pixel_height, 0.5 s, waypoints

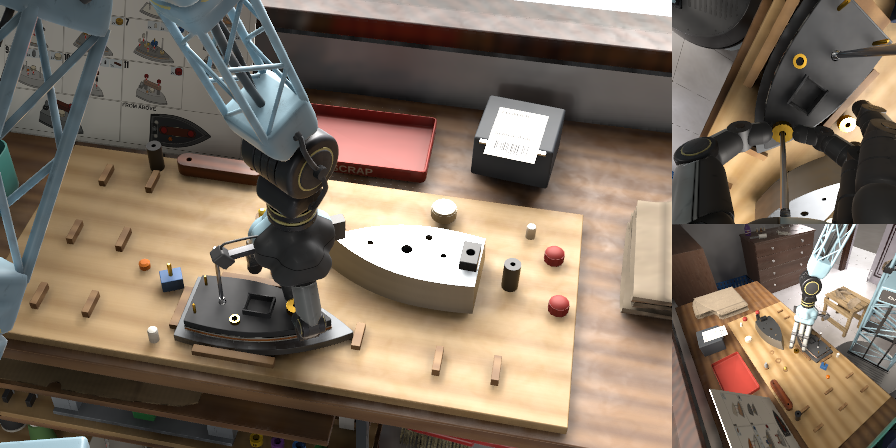R -68 1034 881, -2 100 3, -31 -3 95, 22, tips 0 -26 158, 30 95 176, 0 20 160, -30 104 173. Base. Camera 1088, -1 71 71, 100 2 0

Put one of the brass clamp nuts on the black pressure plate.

R295308054500500500511t500495500i500507497m500506500r500505497 B500500500
